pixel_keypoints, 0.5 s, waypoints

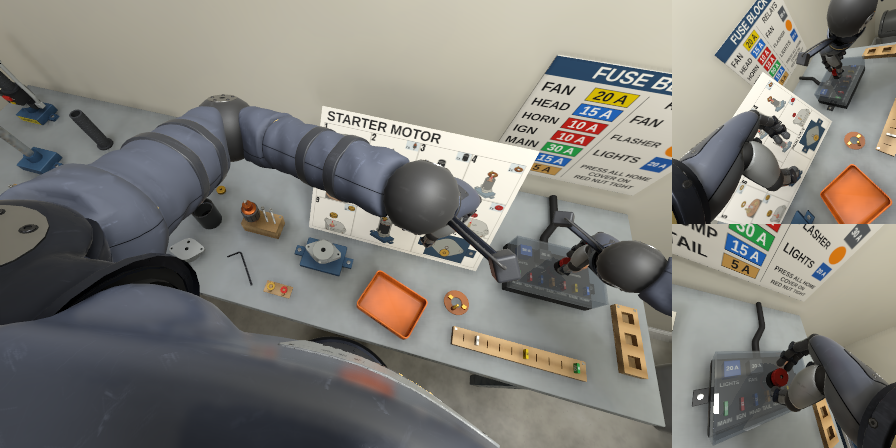R 491 82 642, 0 46 89, 79 -55 28, 32, tips 15 23 124, 24 70 125, 7 70 126, -10 40 66, -21 39 59. L 173 10 505, 0 45 89, -75 59 -30, 44, tips 15 -17 124, 24 -77 125, 6 -77 125, -10 -40 66, -22 -39 60. Base. Head 23 63. Camera 708, 0 -45 -89

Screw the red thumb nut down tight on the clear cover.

R777521500726564502737549497t500505500i500491500m500492499r500500500l500500500 L631448500591524501614493498t500499500i500500500m500500500r500500500l500500500 B500500500 E500500
